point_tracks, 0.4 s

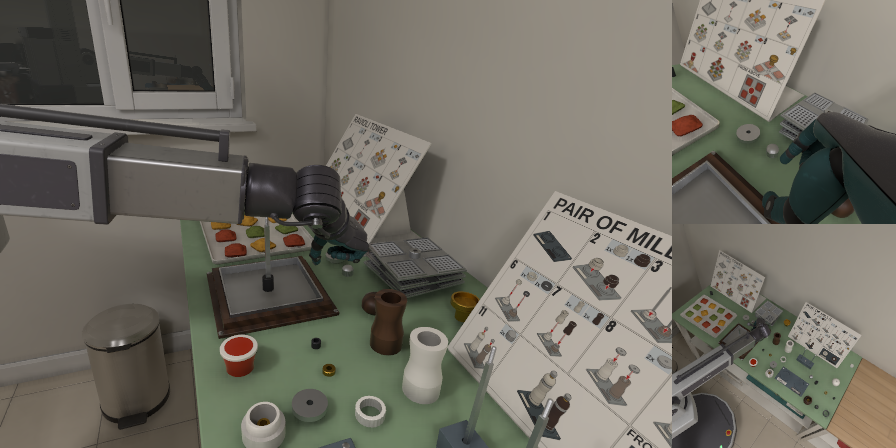R -14 60 785, -33 67 67, 78 -20 59, 18, tips 15 21 122, 15 74 123, 6 36 86, -8 32 79, -18 32 70. Base. Camera 452, 4 -92 -40
0: (350.1, 211.7, 0.704)
1: (319.8, 256.9, 0.773)
2: (335.7, 252.0, 0.796)
3: (0.015, 0.021, 0.122)
4: (0.015, 0.074, 0.123)
5: (0.006, 0.036, 0.086)
6: (-0.008, 0.032, 0.079)
7: (-0.018, 0.032, 0.070)
base: (0.000, 0.000, 0.000)

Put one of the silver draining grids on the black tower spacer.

0: (405.8, 199.7, 0.738)
1: (375.0, 242.7, 0.814)
2: (390.8, 239.7, 0.831)
4: (0.015, 0.073, 0.123)
6: (-0.008, 0.031, 0.078)
